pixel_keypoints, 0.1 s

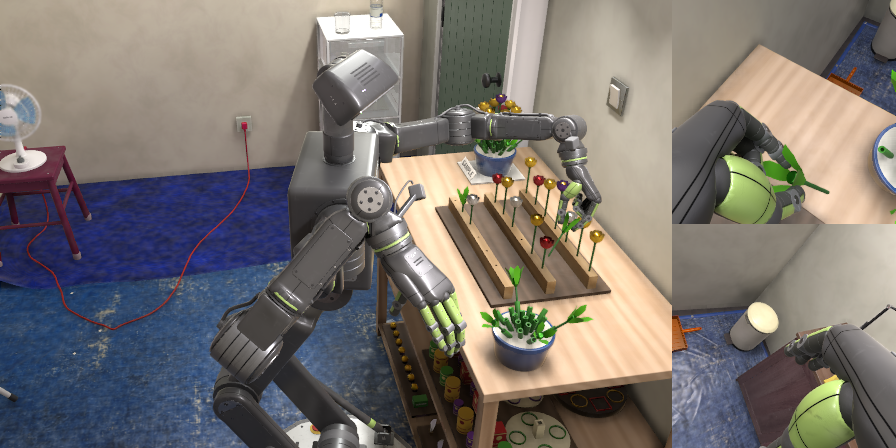R 139 157 1090, 1 85 53, 76 34 -55, 96, tips 15 -12 123, 21 106 124, 4 106 125, -13 107 122, -28 104 102. L 555 -3 1672, -42 88 23, -86 -47 21, 9, tips 15 -30 124, 16 -63 125, 6 -45 64, -10 -42 58, -21 -41 52. Base. Camera 1149, -2 -85 -53

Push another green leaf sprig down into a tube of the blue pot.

R593554500558626500620672500t500500500 L763458487731520482739527483t500494499i501506499r500500500l501500501 B500500500
